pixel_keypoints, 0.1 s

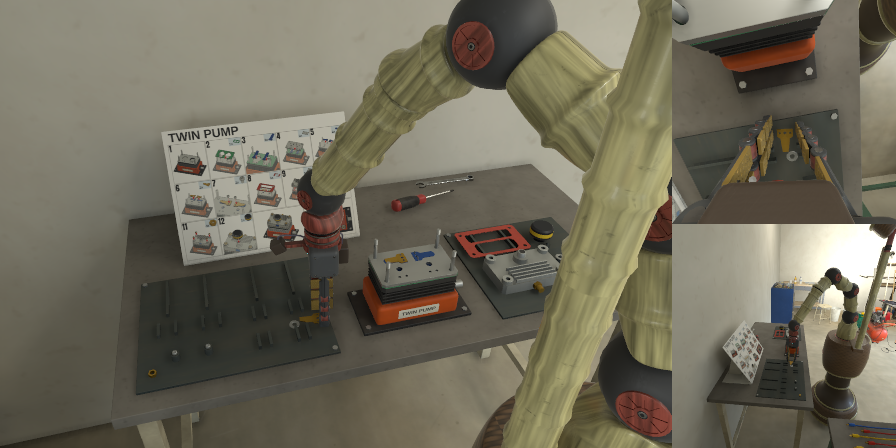R -26 169 1048, -1 81 59, 11 58 -80, 37. Base. Camera 1582, 0 -81 -59

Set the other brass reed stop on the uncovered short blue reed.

R486559503485613502487644503 B500500500
